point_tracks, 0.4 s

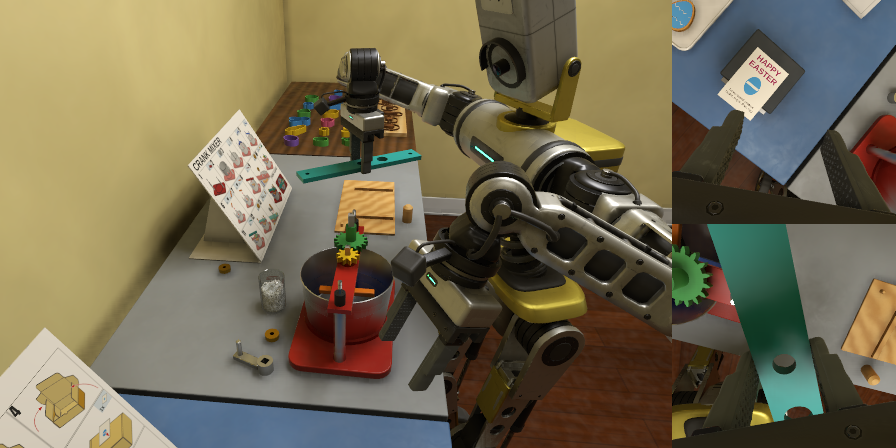R 53 -132 1027, 1 85 52, -41 -47 78, 42. L 79 148 536, -37 83 41, -37 -54 76, 64. Base. Camera 705, 0 -86 -52
0: (360.8, 108.4, 0.964)
1: (366.0, 167.8, 1.003)
2: (353.4, 157.2, 1.051)
10: (454.4, 269.8, 0.486)
11: (387.4, 327.3, 0.567)
12: (422.8, 382.5, 0.504)
base: (0.000, 0.000, 0.000)

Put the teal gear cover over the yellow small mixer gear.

0: (363.4, 118.1, 0.908)
1: (370.7, 178.8, 0.953)
2: (353.5, 170.9, 0.986)
10: (454.7, 269.8, 0.486)
11: (387.7, 327.2, 0.567)
12: (423.1, 382.5, 0.504)
